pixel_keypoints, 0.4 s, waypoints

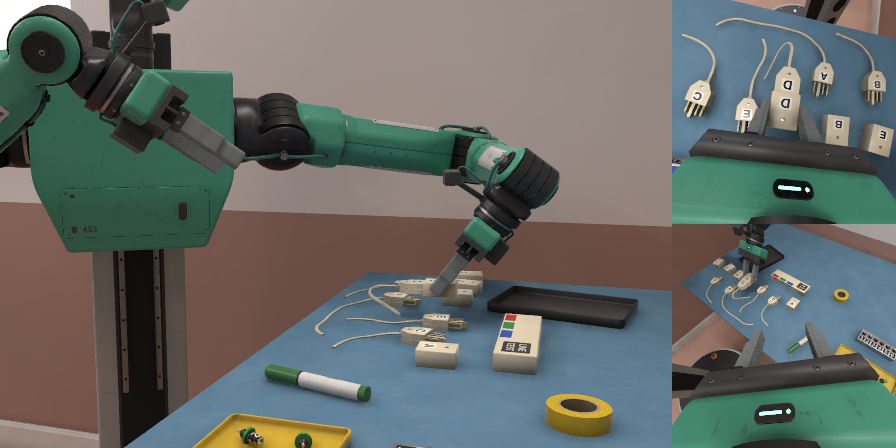R -129 -73 790, 77 52 38, 44 -1 -90, 61. L 164 94 1097, -58 77 25, 28 -10 95, 40. Camera 288, 0 -99 -13

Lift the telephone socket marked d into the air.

R332319527404422524433405531 L647460507599554480603558485
